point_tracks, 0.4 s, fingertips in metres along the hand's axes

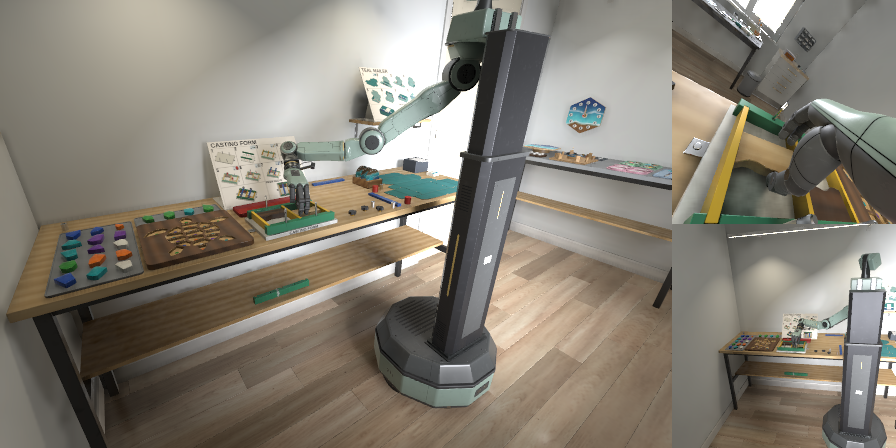R -137 -58 1252, 1 99 15, 30 14 -94, 62, tips 19 16 148, 30 96 150, 8 97 150, -14 49 79. Base. Camera 488, 1 -92 -39
0: (299.5, 177.5, 1.234)
1: (298.3, 207.3, 1.291)
2: (302.4, 209.3, 1.213)
3 thumb: (0.019, 0.016, 0.148)
4 index: (0.030, 0.096, 0.150)
5 middle: (0.008, 0.097, 0.150)
6 ring: (-0.014, 0.049, 0.079)
base: (0.000, 0.000, 0.000)

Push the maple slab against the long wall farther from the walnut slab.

0: (299.3, 177.0, 1.240)
1: (299.9, 208.3, 1.281)
2: (299.3, 207.1, 1.199)
4 index: (0.030, 0.097, 0.150)
6 ring: (-0.014, 0.048, 0.079)
